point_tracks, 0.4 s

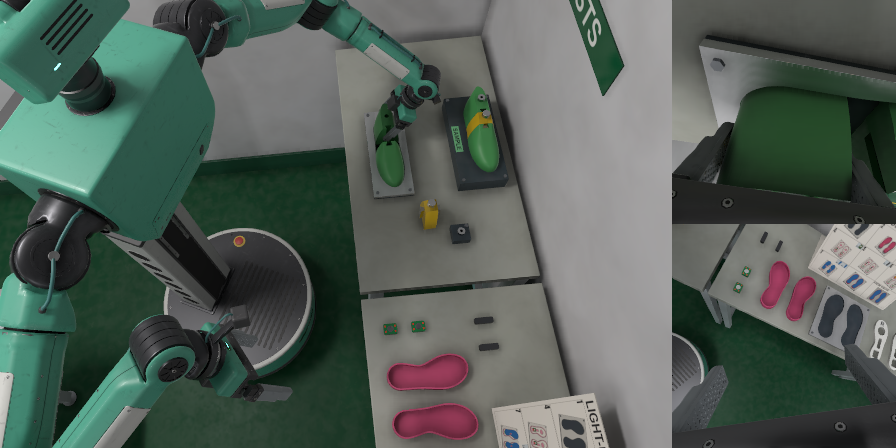R -116 234 860, 57 32 76, 55 54 -63, 110. L 151 -307 1596, -47 40 78, 9 91 -41, 90. Base. Camera 2203, -5 -39 -92
0: (210.3, 356.1, 0.769)
1: (247.3, 338.0, 0.901)
2: (283.8, 394.6, 0.819)
10: (407.3, 99.8, 1.502)
11: (386.8, 137.8, 1.573)
12: (382.1, 108.1, 1.618)
base: (0.000, 0.000, 0.000)

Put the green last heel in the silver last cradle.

0: (209.6, 356.3, 0.769)
1: (246.8, 338.1, 0.901)
2: (283.2, 394.8, 0.819)
10: (407.3, 98.3, 1.496)
11: (386.5, 135.2, 1.570)
12: (382.3, 108.1, 1.611)
base: (0.000, 0.000, -0.001)
